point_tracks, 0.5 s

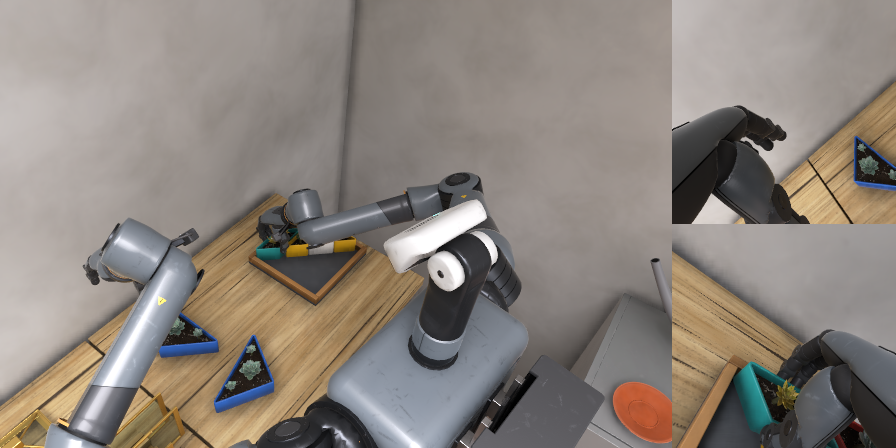R -161 48 1446, -2 69 72, -71 -52 48, 45, tips 16 15 124, 26 75 124, 6 78 125, -13 42 56. L -351 110 945, -5 71 71, 73 51 -46, 96, tips 17 13 122, 29 -106 123, 6 -107 125, -18 -107 121. Base. Camera 1117, 6 -70 -71
0: (271.1, 208.6, 1.359)
1: (282.0, 247.8, 1.430)
2: (265.8, 234.7, 1.461)
3: (0.016, 0.015, 0.124)
4: (0.026, 0.075, 0.124)
5: (0.006, 0.078, 0.125)
6: (-0.013, 0.042, 0.056)
10: (114.7, 239.2, 0.860)
11: (150.1, 306.6, 0.919)
12: (112.4, 268.5, 0.972)
13: (0.017, 0.013, 0.122)
14: (0.029, -0.106, 0.123)
15: (0.006, -0.107, 0.125)
16: (-0.018, -0.107, 0.121)
base: (0.000, 0.000, 0.000)

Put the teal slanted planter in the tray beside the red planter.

0: (262.6, 210.4, 1.351)
1: (275.9, 251.2, 1.419)
2: (256.0, 234.9, 1.456)
3: (0.017, 0.006, 0.124)
4: (0.027, 0.085, 0.125)
5: (0.006, 0.086, 0.125)
6: (-0.014, 0.041, 0.061)
10: (114.7, 239.2, 0.860)
11: (150.1, 306.6, 0.918)
12: (112.4, 268.5, 0.971)
